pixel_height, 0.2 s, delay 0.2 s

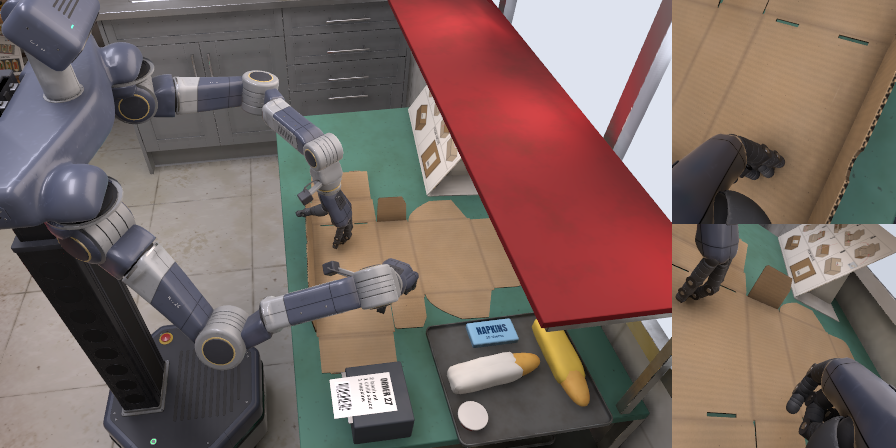R 99 914 675, 4 100 9, 42 -9 90, 25, tips 16 19 112, 16 74 111, 6 43 73, -10 40 65, -21 39 58. L -54 937 894, -47 85 22, -78 -52 35, 96, tips 14 17 121, 21 -103 125, 4 -101 126, -13 -108 122, -28 -105 102. Base. Camera 982, -1 72 70, 100 1 0

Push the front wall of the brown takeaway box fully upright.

R403317026503492499509t500494498i500506499m500500501r500500501l500500501 L319232030501499503495t505476506i499493497m499481496r500500500l500500500 B500500500
